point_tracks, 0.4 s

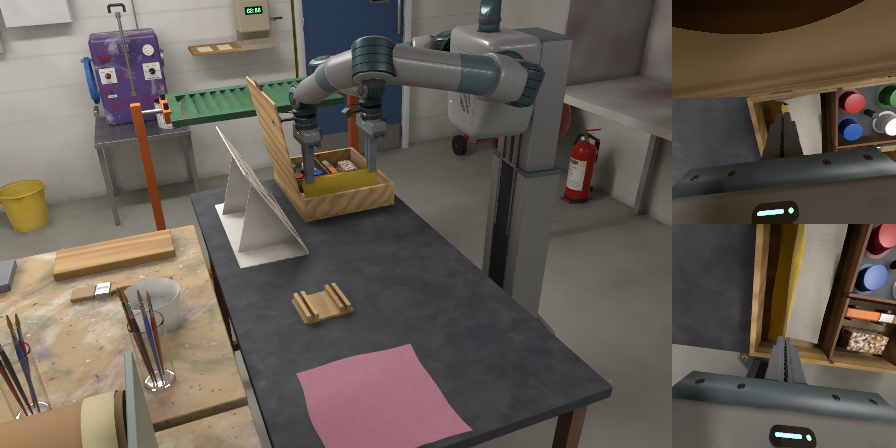R 112 -180 1769, 4 88 47, -34 -43 83, 2. L -82 -139 1710, 4 88 47, -35 -43 83, 2. Base. Camera 791, -4 -88 -47
0: (370.0, 130.7, 1.713)
1: (371.6, 168.0, 1.760)
2: (368.8, 165.6, 1.779)
10: (305.9, 140.9, 1.653)
11: (307.2, 176.6, 1.719)
12: (309.4, 179.2, 1.700)
base: (0.000, 0.000, 0.000)

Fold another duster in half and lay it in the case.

0: (366.8, 136.4, 1.747)
1: (368.3, 172.7, 1.795)
2: (365.9, 170.5, 1.812)
10: (303.8, 146.5, 1.687)
11: (305.2, 181.5, 1.752)
12: (307.2, 183.8, 1.735)
